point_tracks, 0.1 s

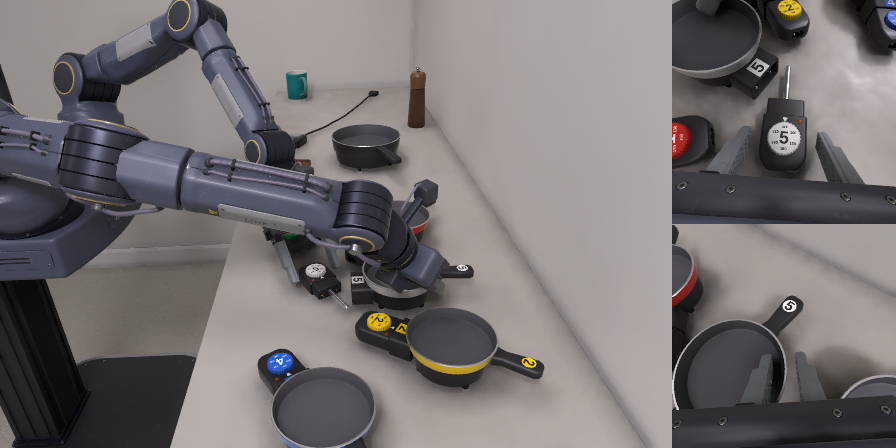R 140 89 792, 49 44 75, 70 32 -64, 24. L -37 77 889, 36 93 -12, -86 27 -43, 70. Camera 1335, -4 -88 -47
0: (395.5, 249.7, 0.701)
1: (415.6, 275.9, 0.806)
2: (439.3, 287.3, 0.777)
10: (289.0, 203.4, 0.904)
11: (289.6, 276.4, 0.870)
12: (335.9, 260.1, 0.909)

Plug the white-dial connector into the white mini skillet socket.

0: (395.3, 251.4, 0.703)
1: (415.2, 277.8, 0.807)
2: (438.7, 289.1, 0.779)
10: (289.3, 206.8, 0.907)
11: (290.0, 279.7, 0.873)
12: (336.1, 263.2, 0.912)
